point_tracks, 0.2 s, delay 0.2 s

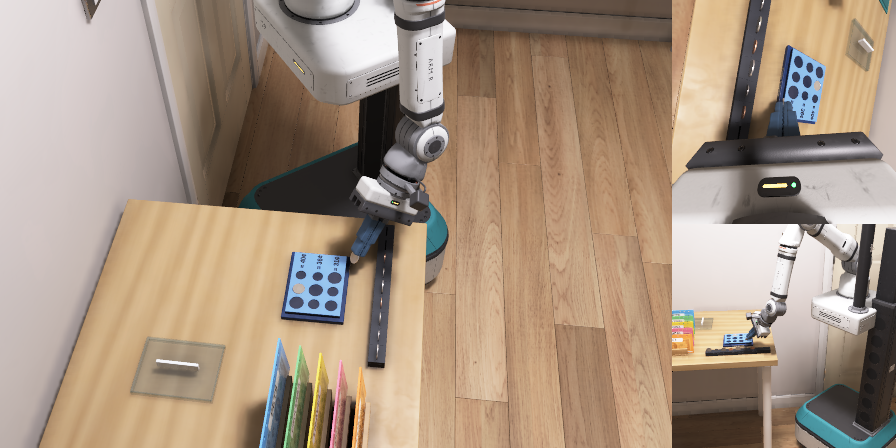R 43 42 1326, -45 84 32, -81 -23 -54, 1. Base. Camera 1123, 0 -62 -78
0: (391.7, 188.5, 1.288)
1: (364.0, 248.1, 1.332)
2: (354.7, 245.6, 1.320)
base: (0.000, 0.000, 0.000)

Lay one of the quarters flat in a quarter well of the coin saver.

0: (389.3, 207.3, 1.278)
1: (349.9, 259.2, 1.325)
2: (342.5, 257.3, 1.310)
